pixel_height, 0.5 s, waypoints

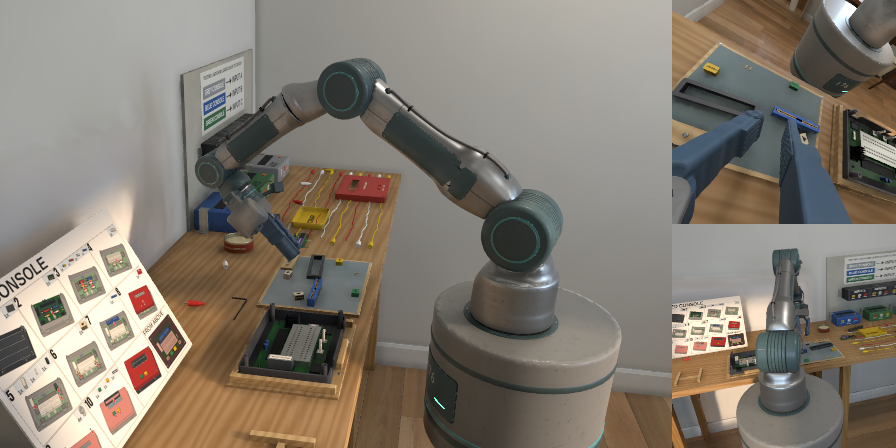R -75 580 1366, 68 71 -19, -8 -18 -98, 27. Base. Camera 660, 1 35 94, 100 -4 0

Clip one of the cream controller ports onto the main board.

R290258051506524487500
